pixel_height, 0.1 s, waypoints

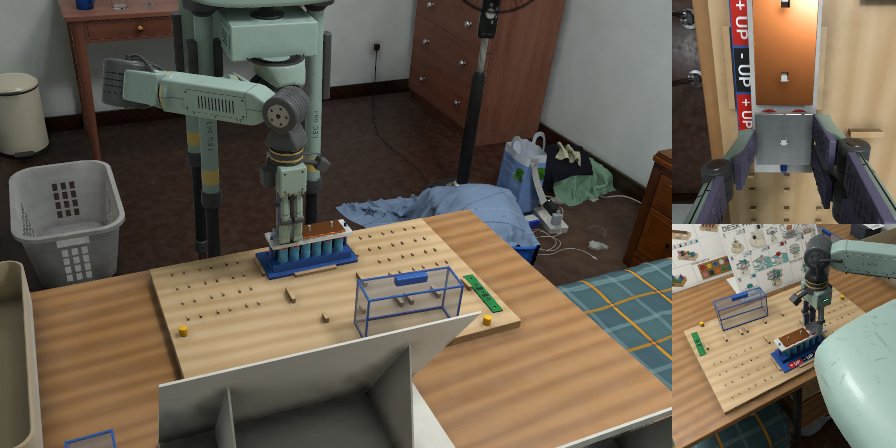R -66 718 1146, 0 100 0, 39 0 -92, 43. Base. Camera 833, 2 53 85, 100 -4 0

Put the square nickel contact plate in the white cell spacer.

R285228109500500500493 B500500500
